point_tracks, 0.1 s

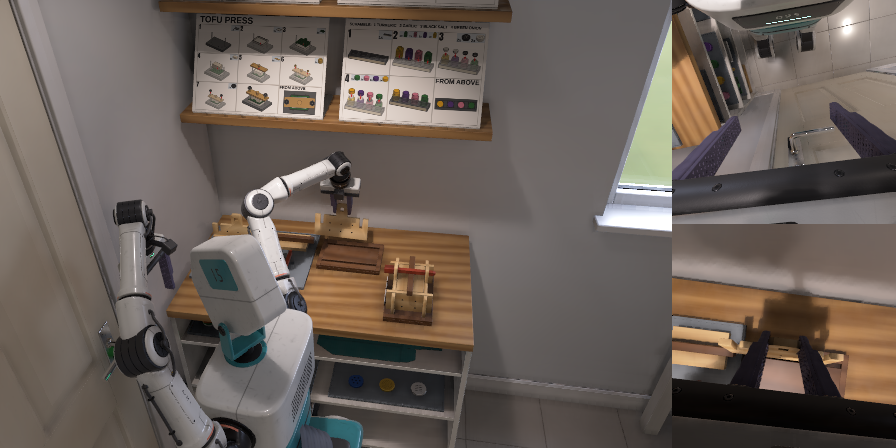R 23 -51 1958, 5 53 84, 98 12 -13, 40. L -436 191 1348, 2 82 58, -24 56 -79, 128. Base. Camera 1242, -1 -82 -58
0: (339.9, 188.6, 1.857)
1: (333.1, 207.7, 1.962)
2: (349.8, 209.6, 1.955)
10: (144.4, 263.5, 1.278)
11: (139.3, 323.4, 1.289)
12: (169.4, 282.0, 1.406)
base: (0.000, 0.000, 0.000)

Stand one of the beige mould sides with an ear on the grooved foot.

0: (350.8, 191.7, 1.860)
1: (344.8, 211.2, 1.963)
2: (358.7, 212.7, 1.956)
10: (144.5, 263.5, 1.279)
11: (139.3, 323.4, 1.289)
12: (169.3, 282.0, 1.406)
